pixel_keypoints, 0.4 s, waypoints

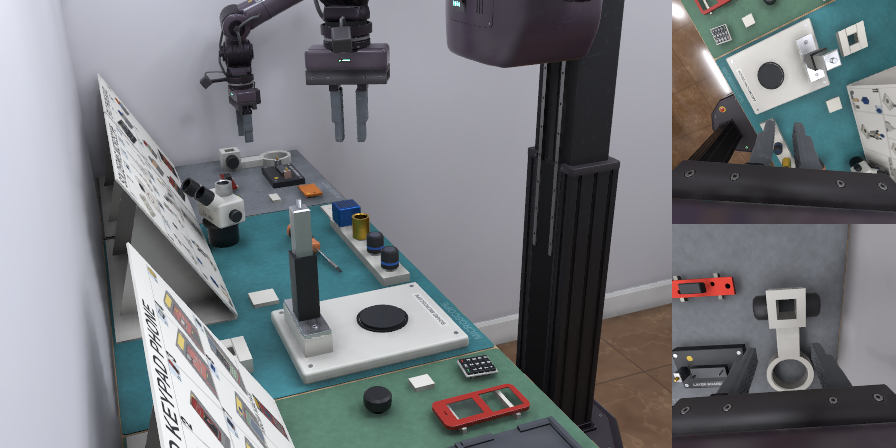R -233 -231 1865, 5 92 38, -35 -34 87, 62. L 21 -131 1031, 5 92 39, -98 -2 17, 20. Base. Camera 595, -4 -92 -39

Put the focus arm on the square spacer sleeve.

R405306506413380507406368507 L510235500500362500528362500 B500500500
